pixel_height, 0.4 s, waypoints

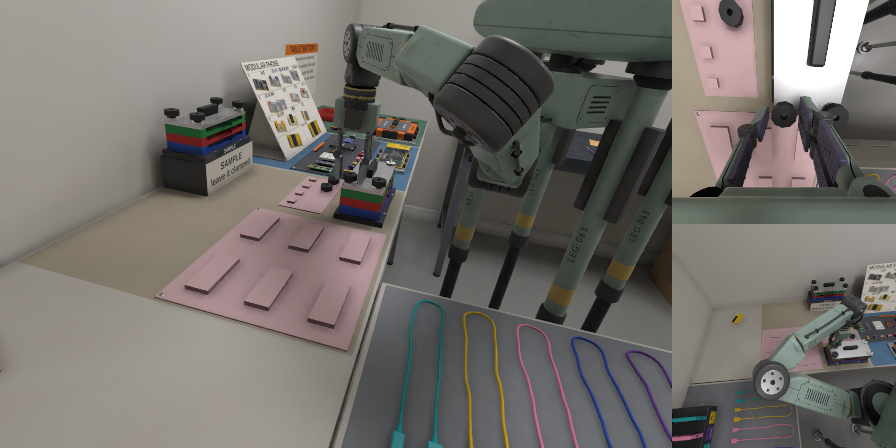R 57 273 775, 0 100 0, 97 0 -24, 38. Base. Camera 381, 4 46 89, 100 -9 0

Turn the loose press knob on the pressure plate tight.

R349170107501502500486 B500500500
